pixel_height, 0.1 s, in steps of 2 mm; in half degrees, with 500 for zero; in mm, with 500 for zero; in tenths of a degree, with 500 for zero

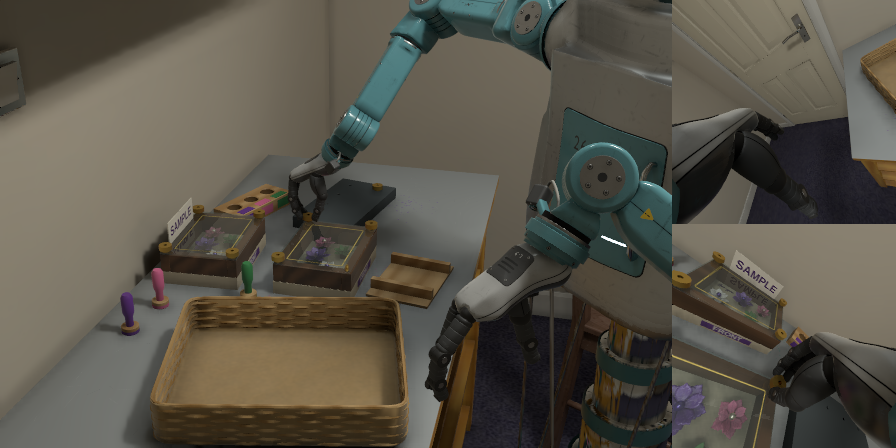R -60 683 1531, 0 100 -1, -83 0 55, 16, tips 14 31 124, 24 62 126, 6 63 125. L 151 491 708, 0 100 0, 90 0 43, 96, tips 15 12 123, 21 -106 124, 4 -106 125. Base. Camera 1547, 0 42 91, 100 1 0

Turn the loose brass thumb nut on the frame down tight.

R308212432501557500485t502521493i498488496m500492497 L484366528 B500500500
